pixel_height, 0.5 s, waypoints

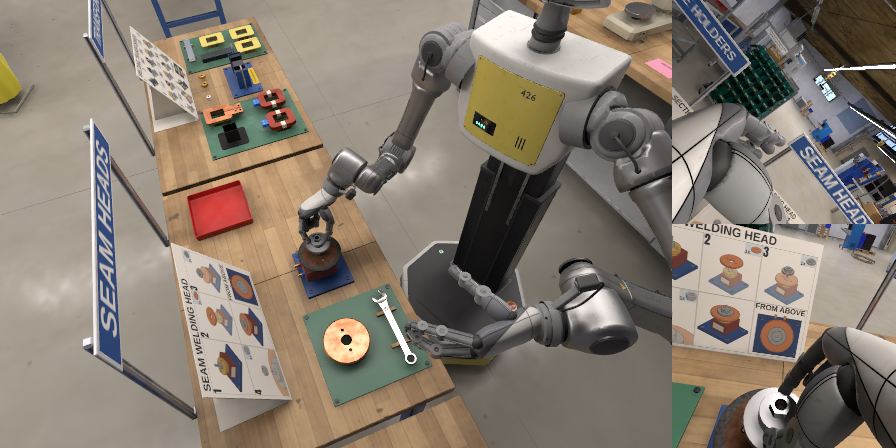R -119 964 681, 3 93 -38, -99 -1 -11, 22, tips 14 24 134, 17 75 135, 7 48 68, -11 46 60. L 116 587 293, -77 4 64, 63 -6 77, 104, tips 9 10 133, 25 -112 135, 7 -113 135, -11 -113 131. Base. Camera 1121, -5 80 60, 100 7 0

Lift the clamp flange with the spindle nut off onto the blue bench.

R308215157500499500485t501520495i502480494m500499500r500499500 L436297535500500500500 B500500500
